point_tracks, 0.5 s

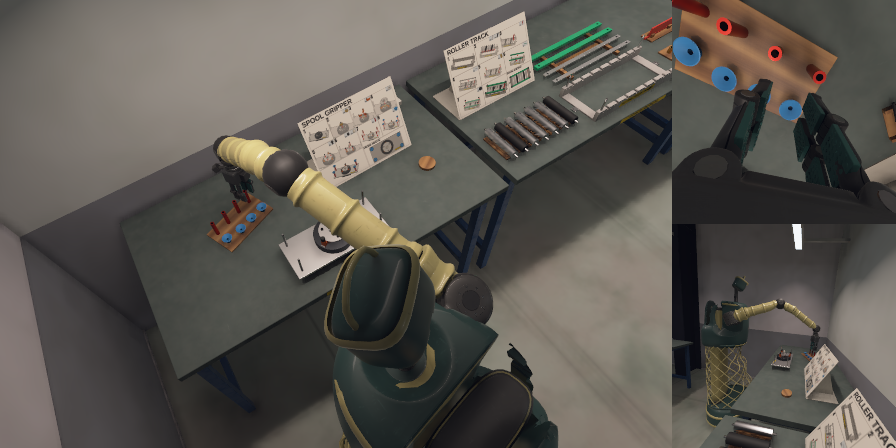R -346 -121 1701, 8 57 82, 46 -75 47, 36. Base. Camera 2289, -11 -55 -83
0: (234.3, 169.5, 1.603)
1: (238.6, 196.2, 1.688)
2: (246.9, 185.4, 1.714)
base: (0.000, 0.000, 0.000)

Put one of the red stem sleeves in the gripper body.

0: (229.0, 162.7, 1.635)
1: (233.3, 188.1, 1.724)
2: (243.6, 178.4, 1.745)
